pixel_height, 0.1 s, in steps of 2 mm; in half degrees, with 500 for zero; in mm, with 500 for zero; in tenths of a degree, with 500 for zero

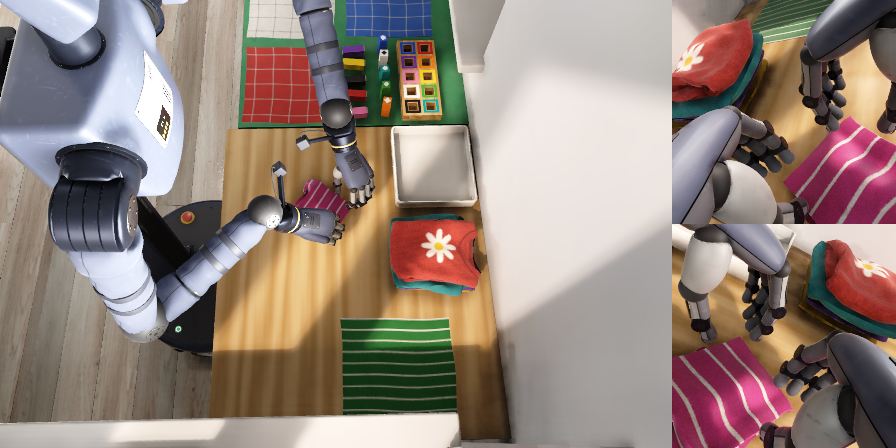R -25 1187 475, 4 98 21, 100 -2 -6, 34, tips 15 23 125, 21 71 126, 4 71 125, -13 71 122, -27 73 110. L 30 1185 547, -15 98 -15, -59 4 81, 33, tips 15 -23 124, 21 -71 125, 4 -71 126, -12 -72 122, -28 -73 109. Base. Camera 1985, 1 93 37, 100 -1 0

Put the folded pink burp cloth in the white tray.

R321225392500501500500t500500500i500500500m499501500r500500500l500500500 L343199393500500500501t500500500i500500500m501501499r500500500l500501500 B500500500
